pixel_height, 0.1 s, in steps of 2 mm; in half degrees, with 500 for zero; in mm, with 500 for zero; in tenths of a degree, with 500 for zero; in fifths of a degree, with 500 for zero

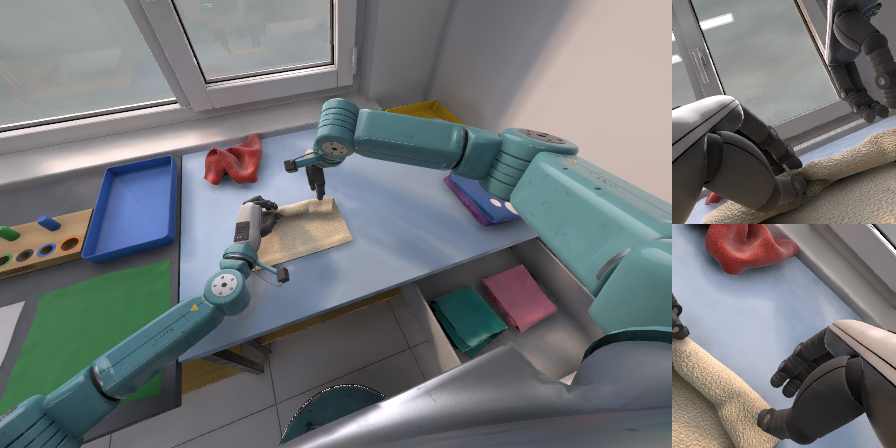R -45 435 413, 0 99 -15, -32 14 94, 24, tips 15 27 124, 21 66 125, 4 67 125. L -155 463 369, 23 60 76, 22 73 -64, 4, tips 15 -36 124, 21 -55 126, 4 -54 126. Base. Head -20 54. Camera 1203, 0 81 58, 100 0 0

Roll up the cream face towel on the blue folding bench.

R316189382497498499499t500500500i500500500m500500500 L271210370500500500498t500500500i500502500m500501499
